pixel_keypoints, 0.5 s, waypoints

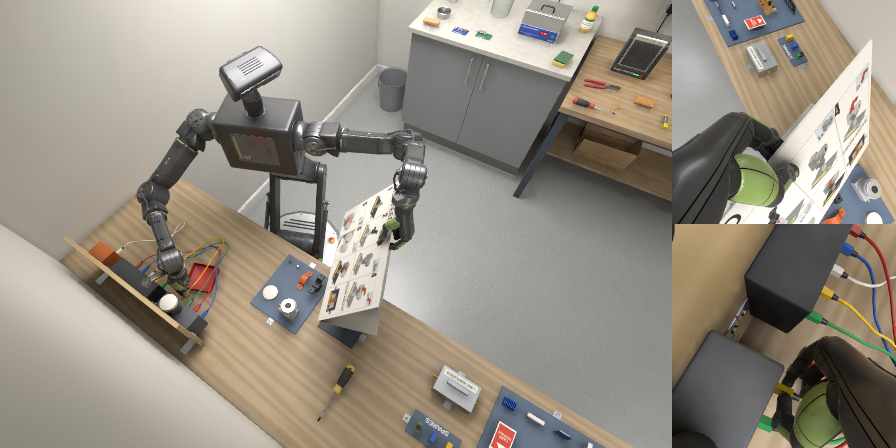R -561 274 1396, 34 83 45, -67 -12 73, 0, tips 17 38 105, 18 60 108, 7 45 63, -10 43 55, -22 42 51. L 133 51 1092, -65 47 60, -62 -78 -7, 0, tips 22 -46 121, 23 -59 124, 6 -52 122, -10 -43 56, -22 -42 51. Base. Camera 1364, -5 -53 -85

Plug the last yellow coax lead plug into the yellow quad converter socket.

R332572498350610497348608497t503523484i509465463m500500500r500500500l500500500 L576496500542521499546529499t497459467i496526486m498518488r500499500l501501501 B500500500
